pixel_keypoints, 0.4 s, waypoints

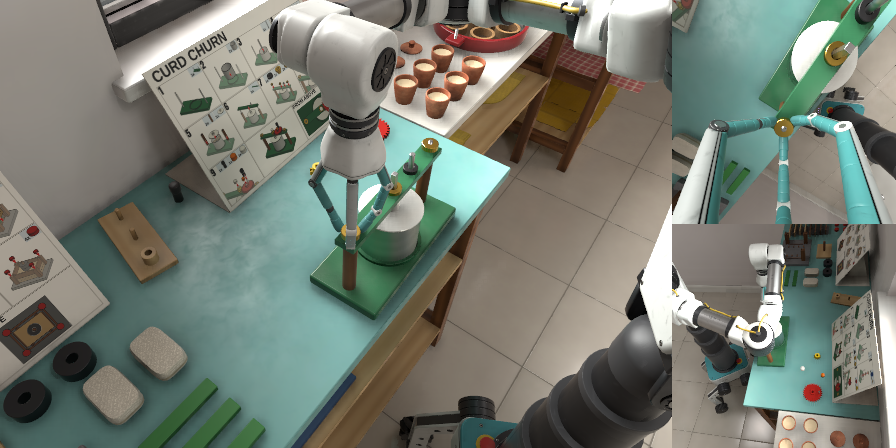R 23 11 761, 0 65 76, 85 40 -34, 24, tips 0 -18 199, 16 9 199, -17 9 199. Base. Camera 1556, 0 -65 -76

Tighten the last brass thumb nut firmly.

R516424498514499501514520496t500512496i480492493m516490494 B500500500
